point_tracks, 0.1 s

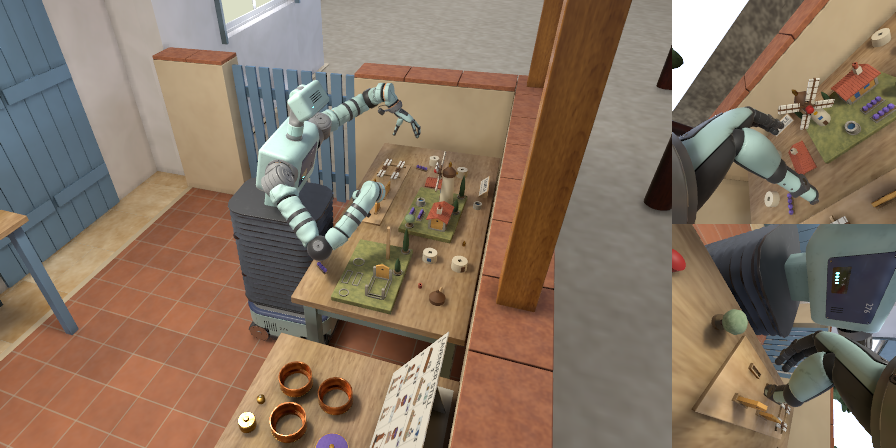R 116 -87 1936, 36 32 88, -81 -37 46, 29, tips 13 19 104, 20 60 105, 5 60 105. L 301 -385 2023, 4 80 60, -96 -14 26, 81, tips 13 10 103, 18 -89 104, 3 -90 105. Base. Camera 1231, -4 -80 -60
0: (353.7, 190.8, 1.831)
1: (368.1, 204.0, 1.925)
2: (358.2, 199.9, 1.948)
3: (0.013, 0.019, 0.104)
4: (0.020, 0.060, 0.105)
5: (0.005, 0.060, 0.105)
10: (406.2, 107.3, 1.950)
11: (393.3, 132.6, 2.035)
12: (416.6, 134.7, 2.010)
13: (0.013, 0.010, 0.103)
14: (0.018, -0.089, 0.104)
15: (0.003, -0.090, 0.105)
base: (0.000, 0.000, 0.000)

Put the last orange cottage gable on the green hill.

0: (362.0, 188.9, 1.866)
1: (374.5, 199.5, 1.967)
2: (363.7, 196.8, 1.985)
3: (0.012, 0.019, 0.104)
10: (406.3, 107.2, 1.951)
11: (393.4, 132.5, 2.036)
12: (416.6, 134.7, 2.010)
